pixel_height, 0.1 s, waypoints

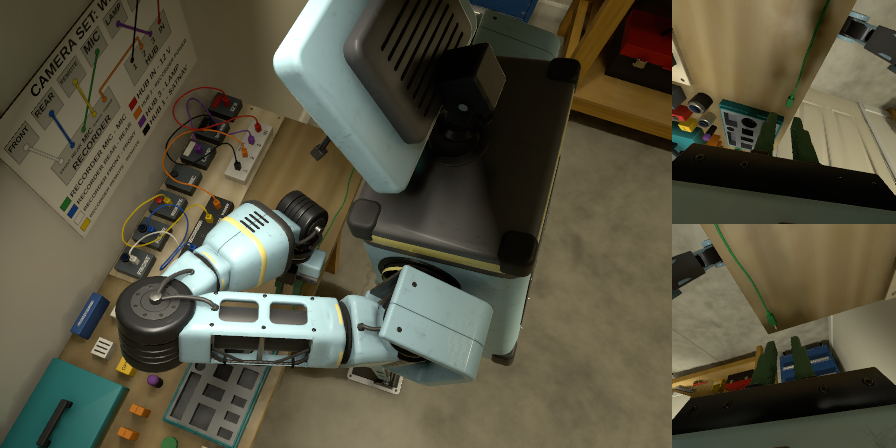R 61 1015 684, 16 93 34, -89 -1 45, 21. L -70 1010 313, -15 92 -35, 95 5 -30, 21. Base. Camera 1113, 2 91 42, 100 -3 0

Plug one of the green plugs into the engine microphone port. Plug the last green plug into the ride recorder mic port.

R357144077509498495500 L289305077490506498500
